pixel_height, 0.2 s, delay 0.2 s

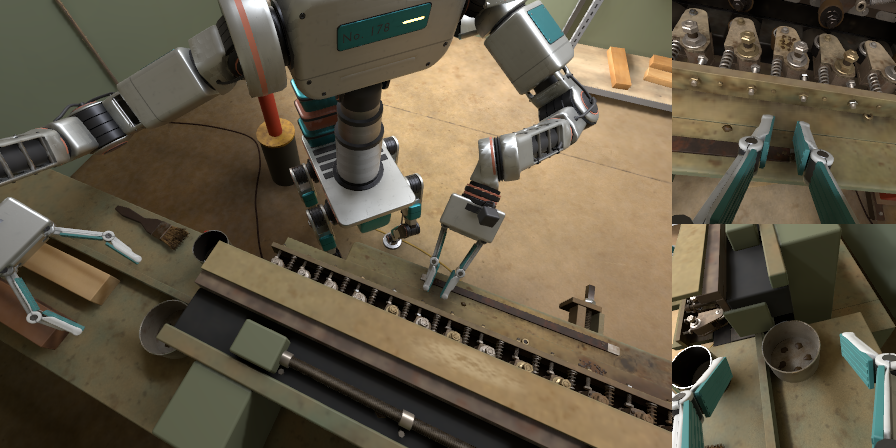R -388 505 167, 69 64 -34, -45 0 -90, 116. L 178 643 217, -37 64 -68, -88 0 48, 24. Camera 662, -3 87 49, 100 4 0

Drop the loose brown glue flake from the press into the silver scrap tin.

R106292156500500500500 L439277015500500500500
